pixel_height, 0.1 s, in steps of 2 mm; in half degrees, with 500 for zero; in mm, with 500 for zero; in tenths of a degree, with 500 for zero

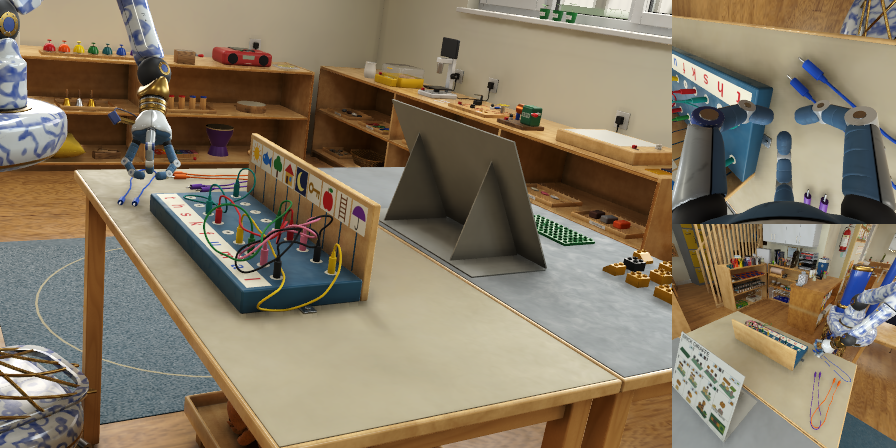R -350 448 1601, 13 80 -59, -13 60 79, 27, tips 0 -21 132, 19 11 133, -18 11 133. Base. Camera 1244, 4 30 95, 99 -12 0

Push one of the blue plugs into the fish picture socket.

R147176397499498503501i500500500m500500500 B500500500
